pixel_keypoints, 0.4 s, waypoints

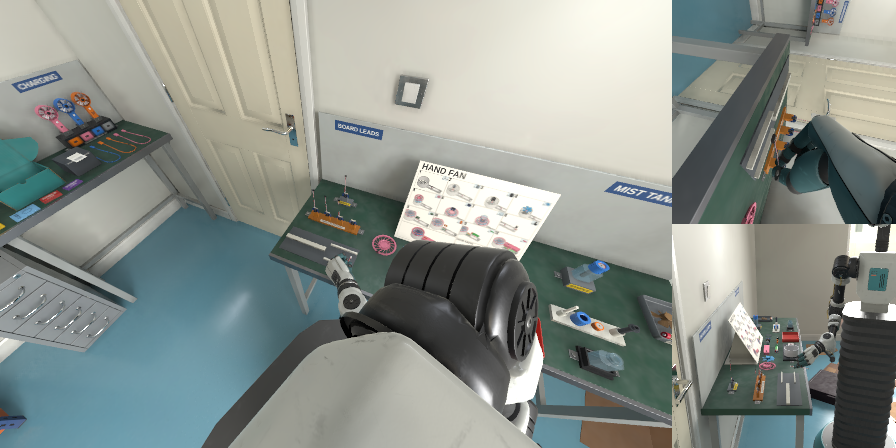R 36 134 768, 42 -25 87, -84 -46 28, 0, tips 15 37 125, 17 51 125, 7 44 69, -10 41 61, -22 40 55. Base. Head -48 52. Camera 1540, 0 -62 -79

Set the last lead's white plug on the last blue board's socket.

R496580506514558505509553505t501505499i500496499m500500500r500500500l500500500 B491471498
